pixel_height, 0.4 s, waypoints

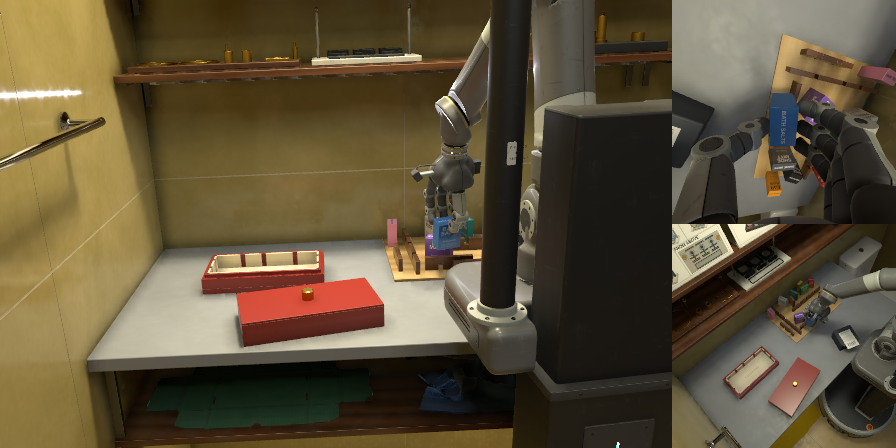R 254 448 1386, -1 97 26, -21 -25 94, 33, tips 0 -30 176, 30 26 178, 0 26 178, -30 25 178. Camera 606, -1 31 95, 100 4 0

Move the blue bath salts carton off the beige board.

R431248101480500499485t500504499i500498499m500497499r500498499
